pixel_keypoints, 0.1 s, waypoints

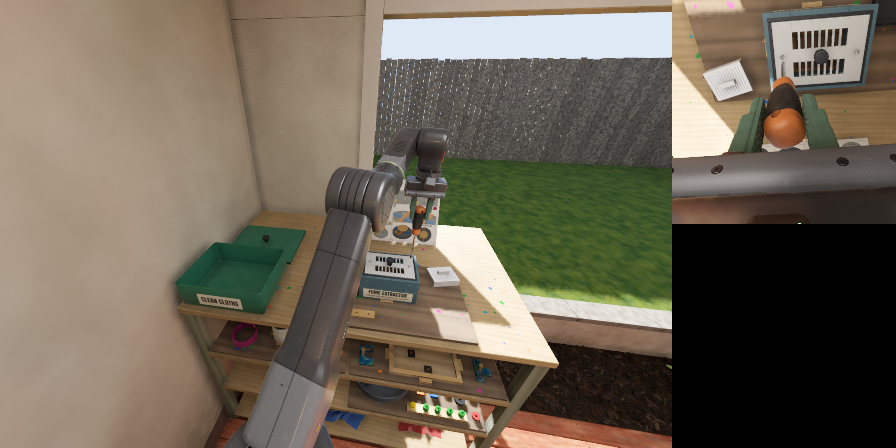R 260 -27 810, -1 85 53, -99 -9 12, 33. Camera 1577, 0 -86 -52

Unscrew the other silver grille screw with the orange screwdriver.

R589432500588487501574485499
